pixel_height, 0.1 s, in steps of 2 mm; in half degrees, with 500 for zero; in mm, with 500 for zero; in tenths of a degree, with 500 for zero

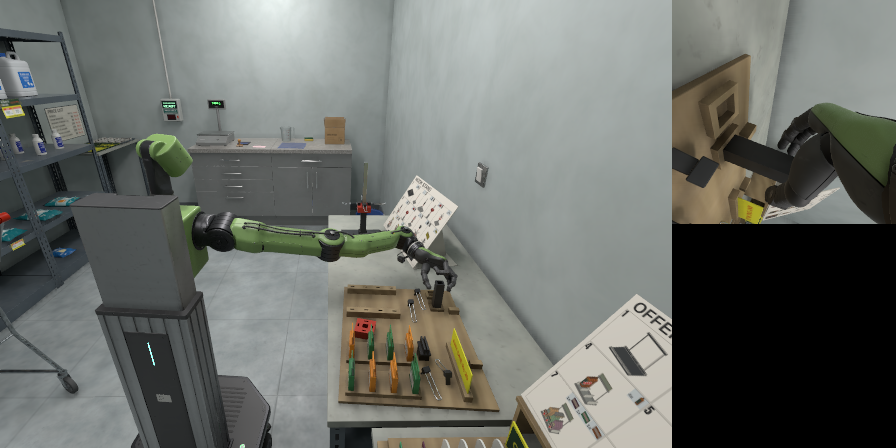R 343 637 915, -5 35 -94, 100 0 -6, 50, tips 15 14 125, 24 79 126, 6 79 125, -10 40 66. Base. Camera 1579, 0 42 91, 100 -1 0

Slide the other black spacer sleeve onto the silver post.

R438287467500499500500t500499500i500500500m500499500r500500500 B500500500
